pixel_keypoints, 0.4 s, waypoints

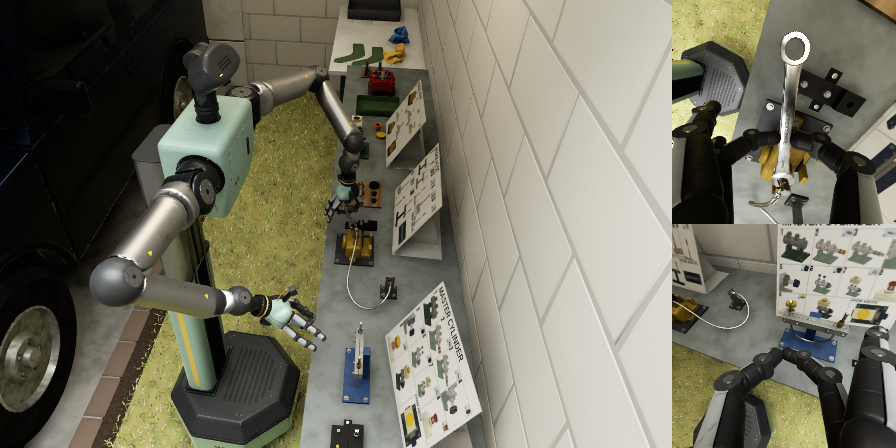R -75 264 1458, 76 29 59, 31 63 -71, 0, tips 0 -10 144, 23 93 137, 0 4 146, -23 91 138. L 41 -42 2022, -3 77 64, 97 -14 21, 8, tips 0 15 129, 23 -77 145, 0 -11 131, -23 -77 145. Base. Camera 1398, 3 -76 -65

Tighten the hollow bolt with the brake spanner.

R438625500472633500474641500t500501499i500503497m500497498r500500501 L513448495513485495509486496t500493496i500500500m500511494r500499500 B500500500
